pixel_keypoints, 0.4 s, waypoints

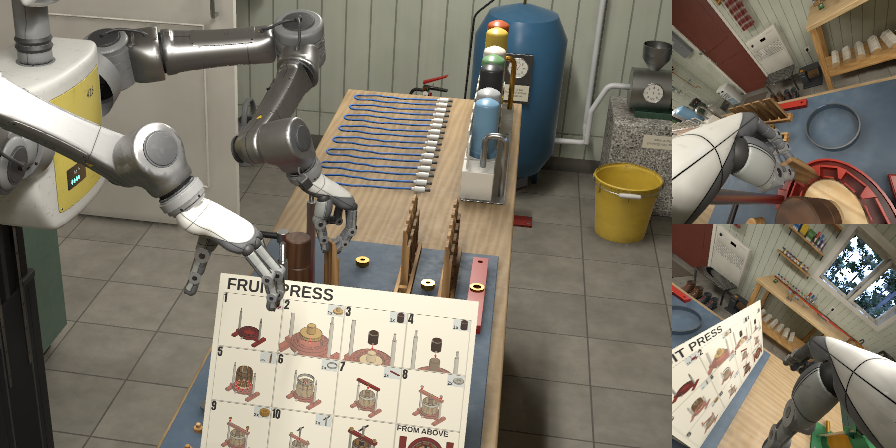R -146 93 1478, -3 89 45, 98 11 -15, 104, tips 9 -10 133, 25 112 135, 7 113 135, -11 113 131. L -13 39 1949, -14 91 40, -90 6 -44, 4, tips 17 -44 134, 26 -64 134, 6 -64 132, -11 -44 71. Base. Camera 1110, 2 -89 -45

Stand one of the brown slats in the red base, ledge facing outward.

R396483500356587500439602500 L502448502488535502497535501t507470486i497513495m500511495r500500499 B500500500
